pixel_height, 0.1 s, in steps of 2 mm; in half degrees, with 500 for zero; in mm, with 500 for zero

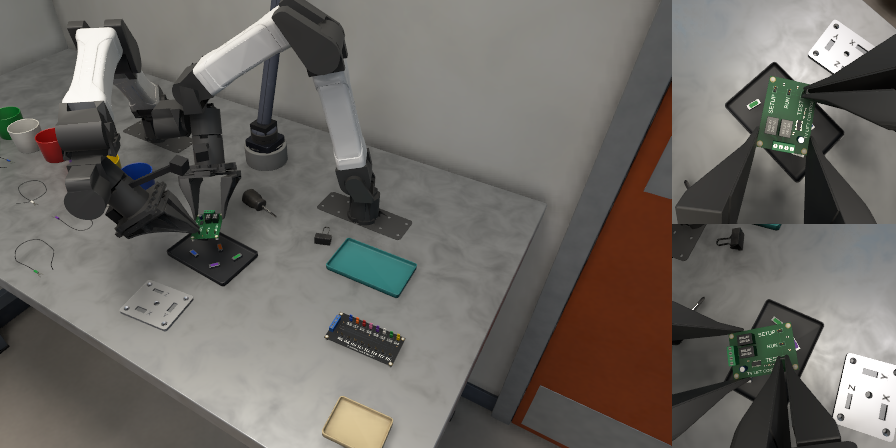R -251 606 681, 56 83 0, 3 -2 -100, 4. L -233 616 730, 6 85 -53, -100 5 -4, 49. Camera 1549, 0 66 75, 100 -1 0

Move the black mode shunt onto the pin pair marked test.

R191225472499500501496 L208212467500500500490
